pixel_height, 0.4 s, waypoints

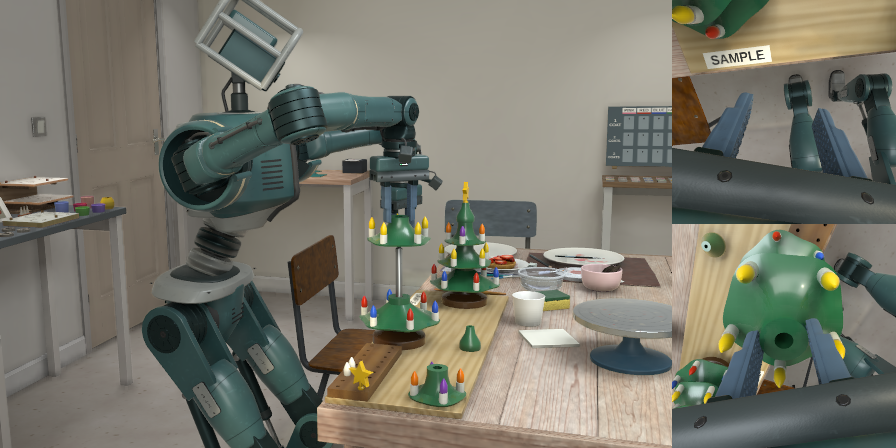R 123 257 1522, 0 100 1, -96 0 -29, 40. L 150 351 1777, 0 100 0, -62 0 -79, 55. Base. Camera 535, 0 18 98, 100 2 0

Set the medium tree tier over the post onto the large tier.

R398219268500500500494 L401236184
